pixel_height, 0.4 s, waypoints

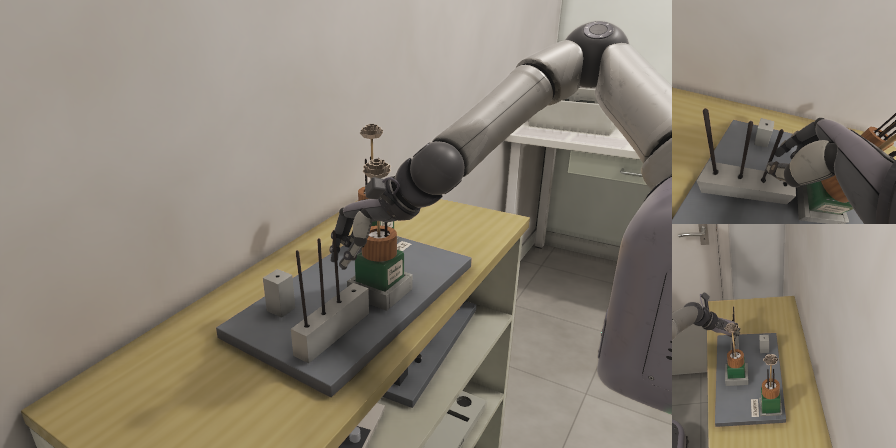R -13 402 725, -43 86 -26, -52 1 85, 3, tips 13 28 105, 13 51 106, 5 37 62, -8 34 55. Base. Camera 548, -2 43 90, 100 5 0

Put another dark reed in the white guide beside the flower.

R337258145500500500500t500500500i500500500m500500500r500500500 B500500500
